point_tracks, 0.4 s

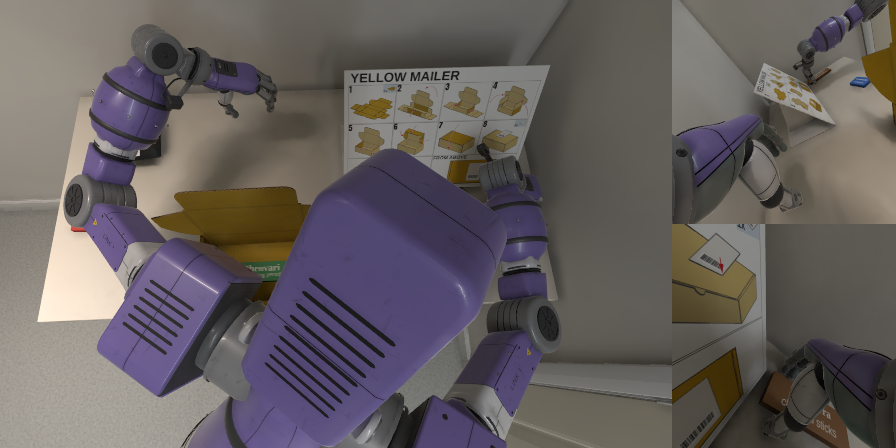R 425 -64 984, -1 32 95, 98 -17 7, 70, tips 15 4 125, 21 89 126, 4 89 125, -12 90 122. L -179 -244 844, 7 29 95, -97 23 0, 60, tips 15 -10 124, 21 -84 125, 4 -84 125, -12 -85 122. Base. Camera 1721, 1 -32 -95
0: (529.3, 176.1, 0.870)
1: (489.0, 200.1, 0.981)
2: (523.7, 194.1, 0.987)
3: (0.015, 0.004, 0.125)
4: (0.021, 0.089, 0.126)
5: (0.004, 0.089, 0.125)
6: (-0.012, 0.090, 0.122)
10: (232.9, 71.2, 0.729)
11: (232.5, 112.6, 0.844)
12: (268.9, 103.9, 0.844)
13: (0.015, -0.010, 0.124)
14: (0.021, -0.084, 0.125)
15: (0.004, -0.084, 0.125)
16: (-0.012, -0.085, 0.122)
base: (0.000, 0.000, 0.000)

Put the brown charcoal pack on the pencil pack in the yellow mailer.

0: (529.3, 176.3, 0.871)
1: (495.4, 199.1, 0.982)
2: (517.2, 195.3, 0.986)
3: (0.015, 0.021, 0.125)
4: (0.021, 0.071, 0.126)
5: (0.004, 0.070, 0.125)
6: (-0.012, 0.072, 0.122)
10: (232.9, 71.2, 0.729)
11: (232.4, 112.6, 0.844)
12: (268.9, 103.9, 0.844)
13: (0.015, -0.009, 0.124)
